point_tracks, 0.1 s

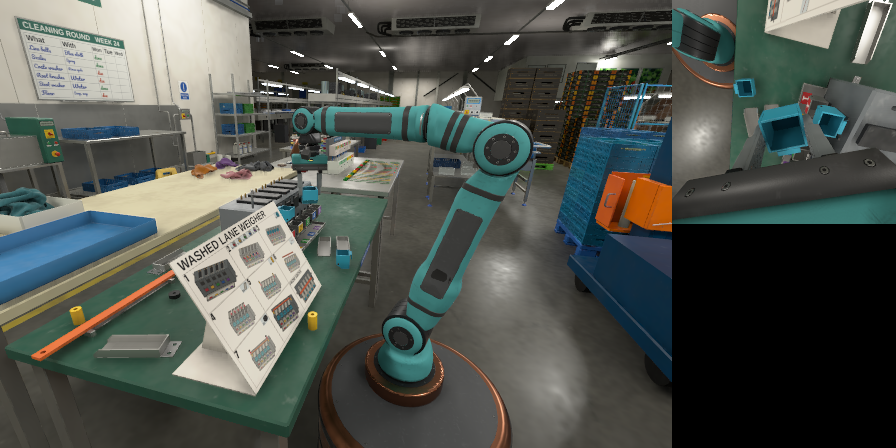R -87 -109 1068, -2 94 34, -98 4 -18, 49. Base. Camera 531, 2 -94 -34
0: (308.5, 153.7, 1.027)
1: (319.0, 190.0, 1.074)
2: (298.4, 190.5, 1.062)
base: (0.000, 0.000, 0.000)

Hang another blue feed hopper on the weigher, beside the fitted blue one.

0: (303.6, 144.2, 1.051)
1: (311.9, 179.6, 1.106)
2: (296.0, 181.1, 1.078)
